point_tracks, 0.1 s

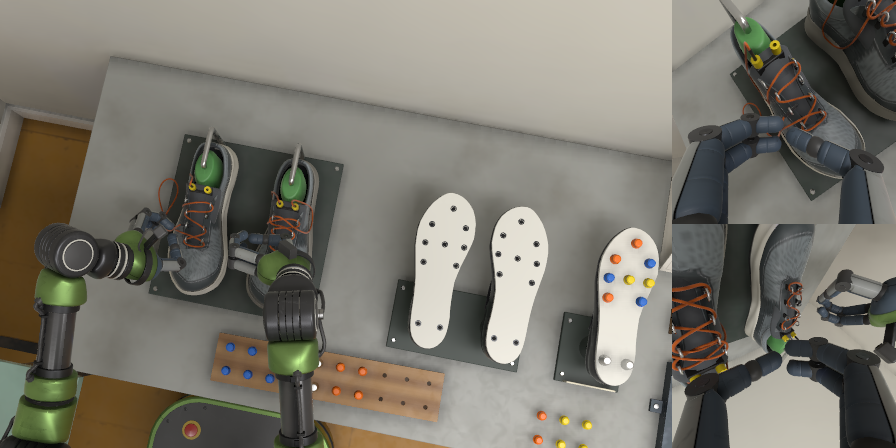R -156 23 1295, -64 -42 64, -76 23 -61, 3, tips 0 -11 130, 12 10 131, -12 9 131. L -294 13 1349, 32 -36 88, 62 78 10, 3, tips 0 11 129, 12 -9 131, -12 -9 131. Base. Camera 1452, -1 -13 -99
0: (286.2, 269.1, 1.218)
1: (249.7, 235.1, 1.302)
2: (238.6, 238.3, 1.288)
3: (0.000, -0.011, 0.130)
4: (0.012, 0.010, 0.131)
5: (-0.012, 0.009, 0.131)
10: (133.3, 257.6, 1.244)
11: (174.5, 235.4, 1.350)
12: (166.2, 225.4, 1.348)
13: (0.000, 0.011, 0.129)
14: (0.012, -0.009, 0.131)
15: (-0.012, -0.009, 0.131)
base: (0.000, 0.000, 0.000)

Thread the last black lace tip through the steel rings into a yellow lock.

0: (286.2, 269.4, 1.218)
1: (249.7, 235.4, 1.301)
2: (238.6, 238.6, 1.287)
10: (135.2, 273.7, 1.259)
11: (175.2, 236.0, 1.351)
12: (168.6, 225.8, 1.341)
14: (0.012, -0.009, 0.130)
